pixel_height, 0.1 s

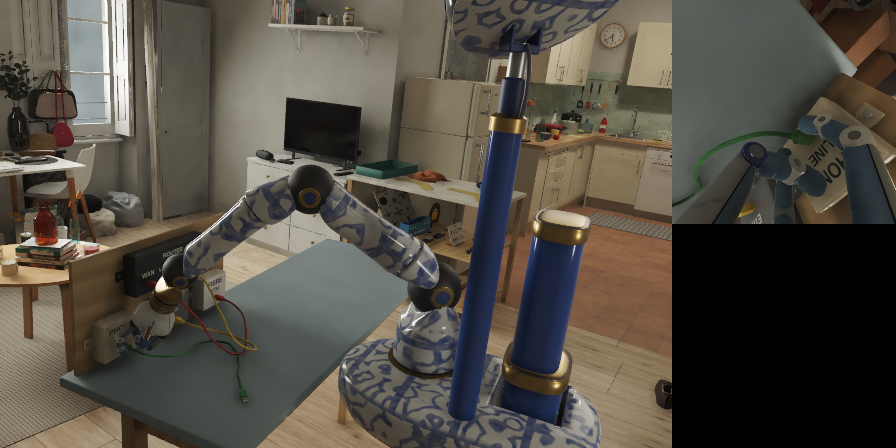R -400 656 1151, -45 87 22, -78 -50 37, 38, tips 0 29 102, 22 13 147, -23 14 147. Base. Camera 710, 2 27 96, 100 -8 0

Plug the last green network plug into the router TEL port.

R139340079500499500500t500500500i500500500m500500500 B500500500
